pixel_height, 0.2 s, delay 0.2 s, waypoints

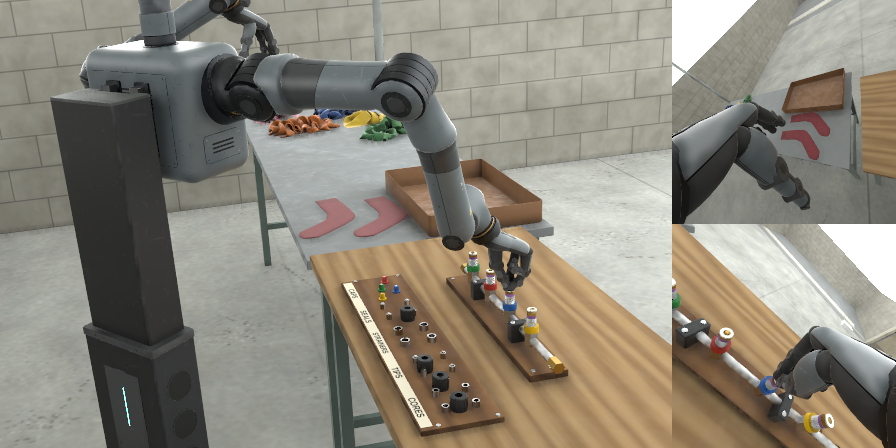R 312 731 1615, 2 100 0, 95 -2 32, 0, tips 14 41 123, 23 46 124, 6 48 123, -14 43 57. L -222 310 2186, 0 100 0, -61 0 -79, 96, tips 17 13 122, 29 -106 123, 6 -107 125, -18 -107 121. Base. Camera 841, -2 34 94, 100 7 0

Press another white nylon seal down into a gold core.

R508277121499500502500t503507498i500498499m500500500r500499502 L259056531500500500500 B500500500
